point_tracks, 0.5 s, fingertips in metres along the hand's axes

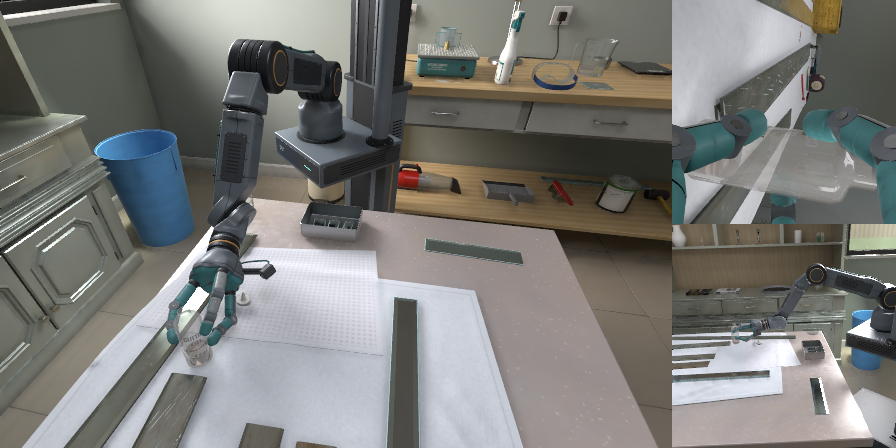R -211 172 571, 1 75 -67, -50 -57 -65, 40, tips 0 -21 147, 18 12 147, -37 21 152. Camera 546, 0 -81 -59
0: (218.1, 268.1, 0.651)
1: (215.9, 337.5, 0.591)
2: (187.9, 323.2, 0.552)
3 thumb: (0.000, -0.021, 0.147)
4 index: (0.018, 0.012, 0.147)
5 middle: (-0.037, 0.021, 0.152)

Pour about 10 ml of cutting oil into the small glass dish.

0: (214.2, 245.9, 0.630)
1: (208.1, 313.6, 0.565)
2: (185.8, 301.0, 0.535)
3 thumb: (0.000, -0.020, 0.147)
4 index: (0.016, 0.014, 0.147)
5 middle: (-0.028, 0.016, 0.151)
